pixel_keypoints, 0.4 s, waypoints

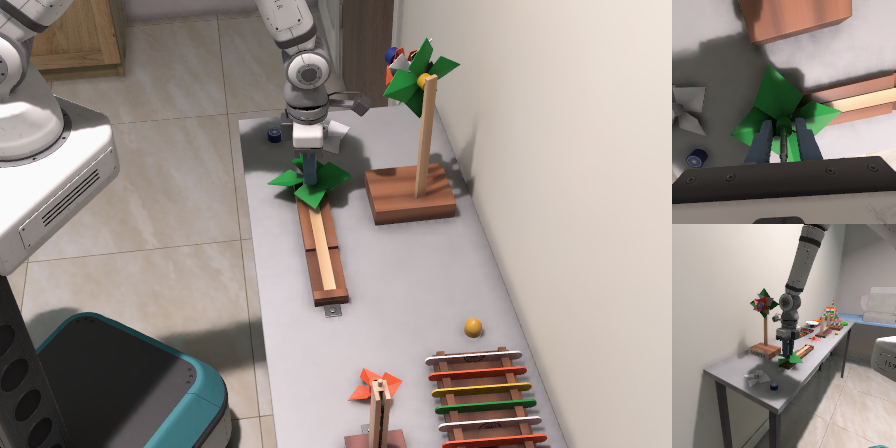R -44 -92 1484, 1 71 71, 1 71 -71, 27. Base. Camera 1037, 0 -71 -70

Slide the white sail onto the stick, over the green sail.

R470318488473390489472417489 B501500500
